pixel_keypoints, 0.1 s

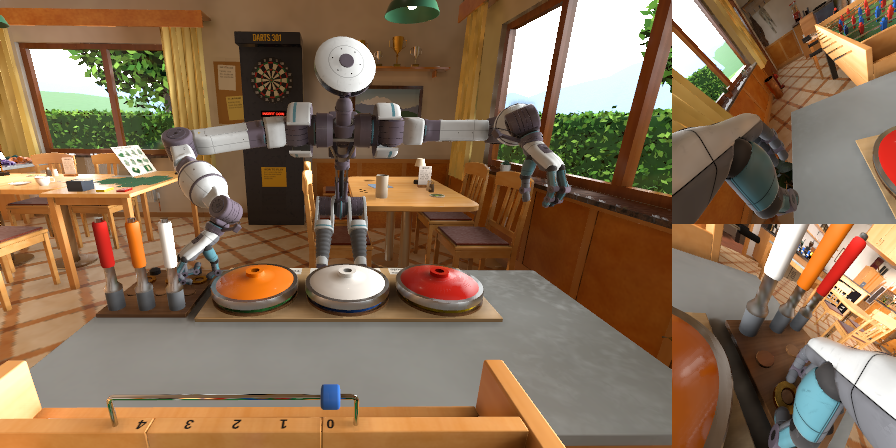R -450 190 1053, 0 96 29, -81 16 -56, 26, tips 24 26 134, 25 89 135, 9 54 92. L 606 -78 964, 0 95 30, -35 -28 89, 50, tips 22 -23 153, 30 -93 154, 6 -93 154. Base. Camera 505, 1 -96 -29

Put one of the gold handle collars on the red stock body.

R359533499367582495359585504t501504498i501495499m500499496 L706400500t500500500i500500500m500500500 B500500500
